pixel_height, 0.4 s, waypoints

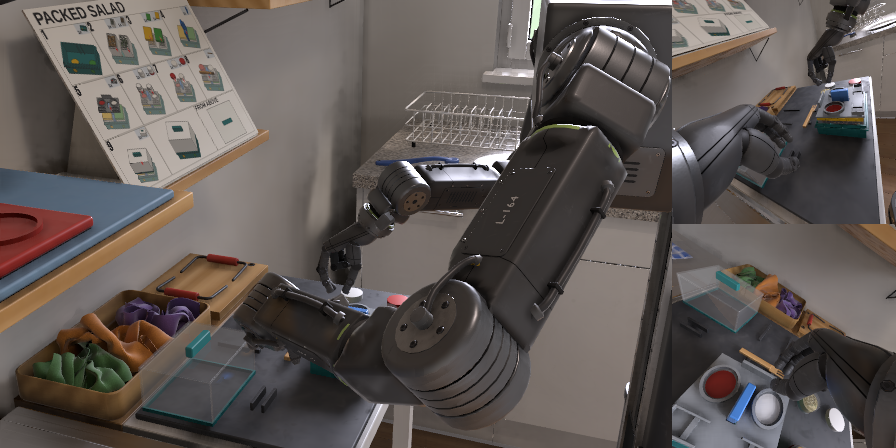R 8 554 1114, -6 97 -22, -94 2 34, 13, tips 12 27 104, 19 52 106, 4 53 105, -9 35 50, -19 34 45. L -60 537 883, 22 92 32, 43 20 -88, 20, tips 12 -23 105, 20 -55 105, 5 -56 105, -8 -34 55, -18 -33 49. Base. Camera 684, 0 37 93, 100 -1 0

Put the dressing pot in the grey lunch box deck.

R387292077489528509501t500499500i500501500m500501500r500499505l501498505 L290348148500500500499t500500500i500501500m500500500r500500500l500500500
